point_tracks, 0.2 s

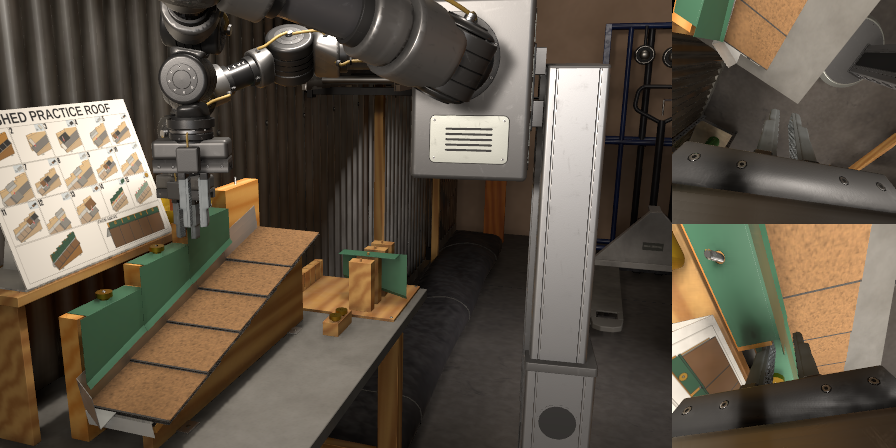R -308 16 1437, 1 97 24, 94 7 -33, 24. L -212 -9 1051, 1 97 23, 100 -1 1, 14. Base. Camera 652, -1 -97 -24
0: (183.7, 173.9, 1.409)
1: (178.1, 230.1, 1.445)
2: (196.6, 231.7, 1.430)
10: (191.0, 138.5, 1.023)
11: (206.6, 217.3, 1.051)
12: (184.4, 217.5, 1.051)
base: (0.000, 0.000, 0.000)

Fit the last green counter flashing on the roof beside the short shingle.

0: (183.7, 164.2, 1.401)
1: (178.1, 220.9, 1.437)
2: (196.7, 222.4, 1.423)
10: (191.0, 138.4, 1.023)
11: (206.6, 217.2, 1.051)
12: (184.4, 217.4, 1.051)
